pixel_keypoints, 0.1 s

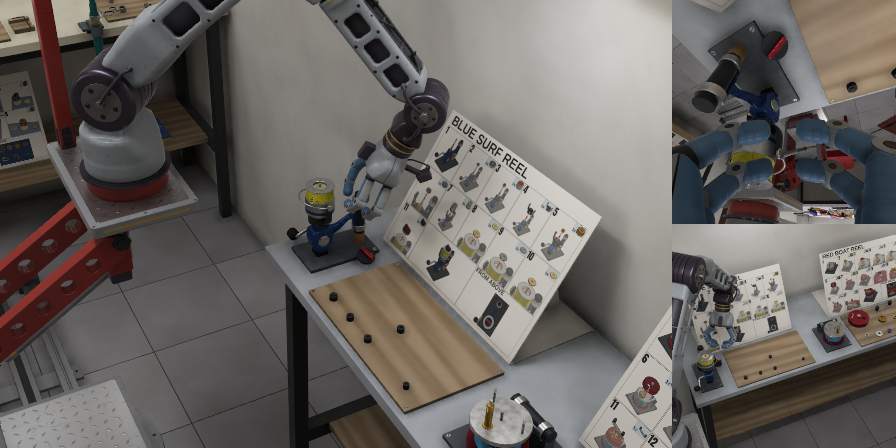R 34 -36 1724, -49 67 56, 2 65 -76, 19, tips 18 -18 131, 18 18 131, -18 17 131, -18 -18 131. Base. Camera 1105, 1 -82 -58

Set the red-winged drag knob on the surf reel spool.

R561439501530479510521501510t500500500i500500500m500500500r500500500
